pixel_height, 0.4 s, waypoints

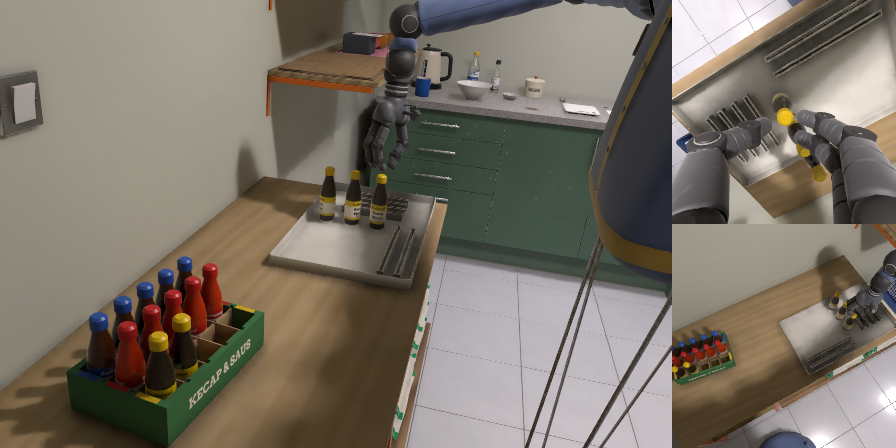R 165 469 1549, -6 100 -6, -73 -8 -68, 31, tips 0 -28 176, 15 26 178, -15 26 178. Base. Camera 663, 3 39 92, 100 -7 0

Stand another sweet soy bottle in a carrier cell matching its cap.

R383166180500500500496t500503500i500497500m500497500 B500500500
